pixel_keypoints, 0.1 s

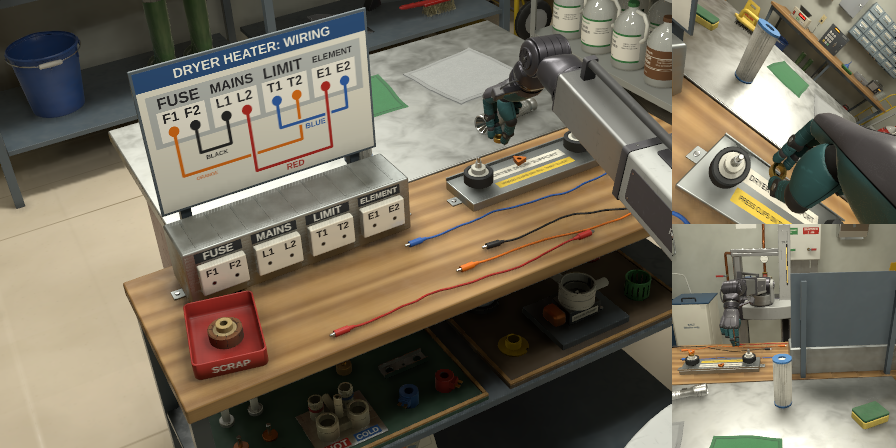R 315 -173 1750, 9 82 56, -43 -48 77, 16, tips 15 31 122, 24 61 123, 6 63 123, -8 28 65, -17 31 56. Base. Camera 1000, -9 -82 -57

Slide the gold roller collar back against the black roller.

R647286492649375496643369489t501510497i499495499m500495498r500500499l500500501 B500500500
